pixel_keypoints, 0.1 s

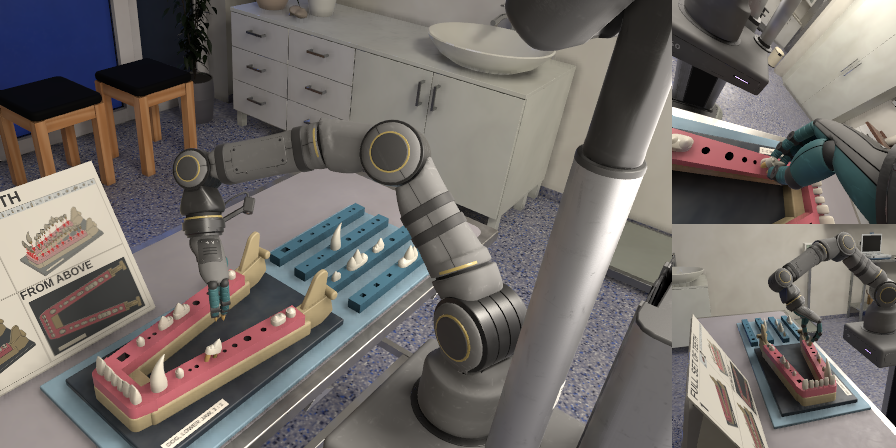R -188 130 971, -7 84 54, 25 54 -80, 7, tips 13 28 105, 20 48 106, 5 49 106. Base. Camera 1608, 7 -84 -54

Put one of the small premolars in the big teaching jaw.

R358565462359653460365663469t501508497i499495498m500497499
